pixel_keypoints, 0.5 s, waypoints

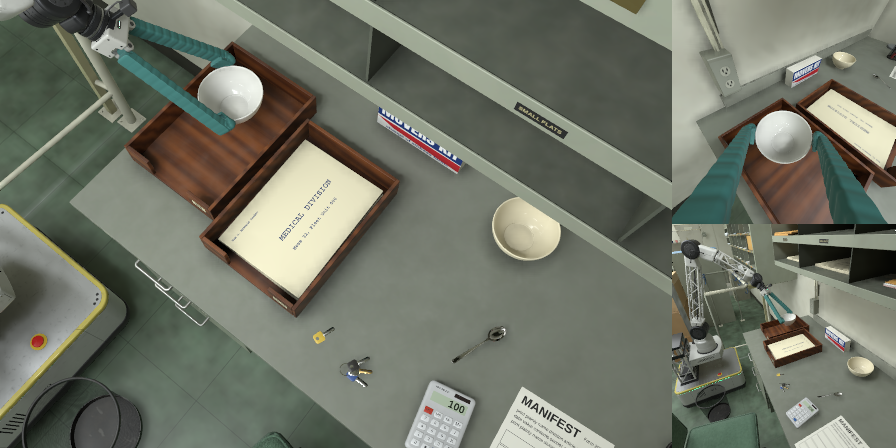R -255 -299 1351, 63 25 74, 7 93 -37, 148. Camera 1279, 1 -37 -93

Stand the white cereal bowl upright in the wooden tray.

R350292540391274539391375536
